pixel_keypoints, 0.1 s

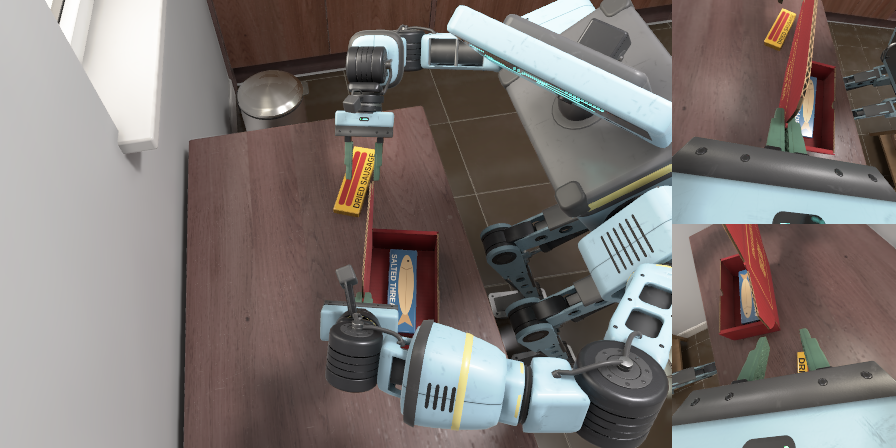R 53 -100 1068, -3 98 19, -99 -5 11, 44. L 46 126 891, 11 -20 97, 99 5 -10, 2. Base. Camera 974, -6 -56 -82

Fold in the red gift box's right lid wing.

R519332501533425498501423498 L521654500532613500522611500 B500500500
